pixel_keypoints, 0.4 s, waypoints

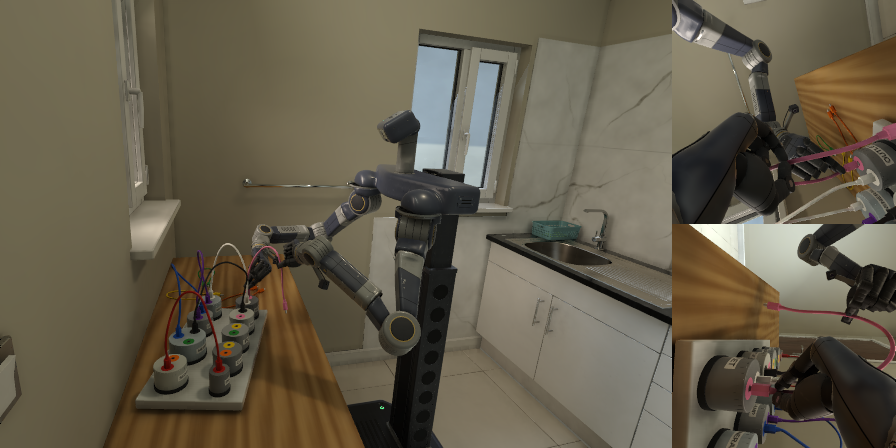R -295 208 1280, -49 73 -49, 73 3 -69, 0, tips 13 37 125, 17 52 126, 7 44 69, -10 41 61, -22 40 55. L -184 131 1214, -86 33 39, -33 22 -92, 0, tips 18 -40 107, 19 -53 109, 6 -45 63, -10 -43 56, -22 -42 51. Base. Camera 1504, 6 -96 -26

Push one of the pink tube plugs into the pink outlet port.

R432553502412594503415595503t503513496i502486495m500500500r500500500l500500500 L473543500441560500444557500t505474478i506525478m500500500r500500500l501501501 B500500500
